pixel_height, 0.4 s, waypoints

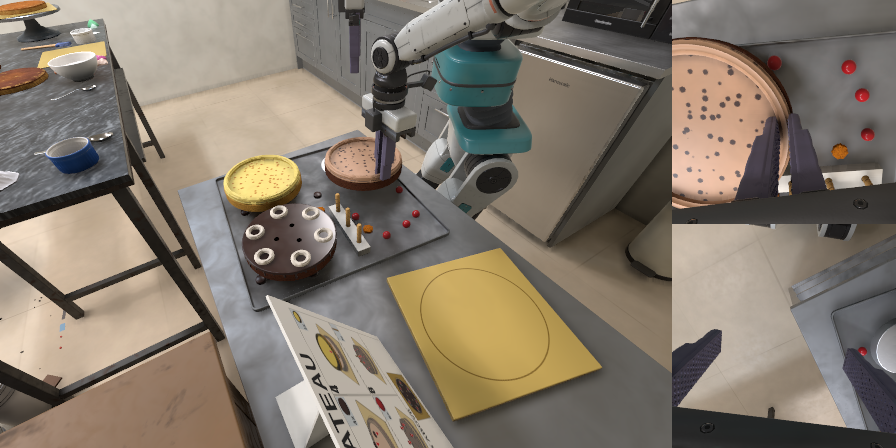R 43 327 999, 0 100 0, -8 0 -100, 128. L 90 450 611, -1 100 0, 47 0 -88, 10. Base. Camera 545, -3 71 70, 100 5 0

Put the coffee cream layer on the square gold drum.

R355059218500500500500 L440195095501446500490 B500500500
